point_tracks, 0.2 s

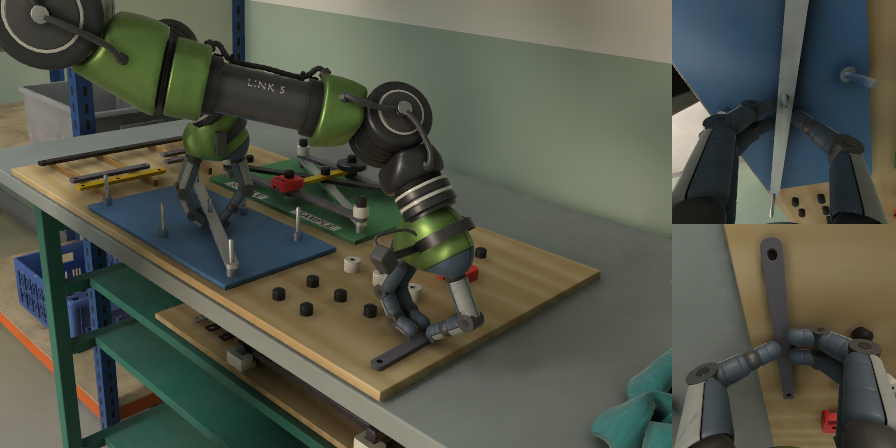R 98 125 816, -4 93 37, -72 -28 64, 7, tips 0 -12 129, 12 12 131, -12 12 131. L -176 -12 1062, -9 93 36, 95 -3 32, 15, tips 0 16 145, 12 -16 146, -12 -16 146. Base. Camera 429, 4 -93 -37
0: (433.4, 235.8, 0.771)
1: (433.6, 340.8, 0.808)
2: (414.5, 331.5, 0.825)
3: (0.000, -0.012, 0.129)
4: (0.012, 0.012, 0.131)
5: (-0.012, 0.012, 0.131)
10: (215.4, 133.0, 1.019)
11: (224.4, 214.1, 1.068)
12: (200.2, 214.7, 1.056)
13: (0.000, 0.016, 0.145)
14: (0.012, -0.016, 0.146)
15: (-0.012, -0.016, 0.146)
base: (0.000, 0.000, 0.000)

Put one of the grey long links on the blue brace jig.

0: (433.3, 236.9, 0.772)
1: (431.0, 340.6, 0.810)
2: (416.6, 333.6, 0.823)
3: (0.000, -0.003, 0.124)
4: (0.012, 0.004, 0.127)
5: (-0.012, 0.004, 0.127)
10: (215.6, 133.2, 1.019)
11: (225.5, 214.3, 1.068)
12: (199.2, 214.9, 1.056)
13: (0.000, 0.017, 0.145)
15: (-0.012, -0.017, 0.146)
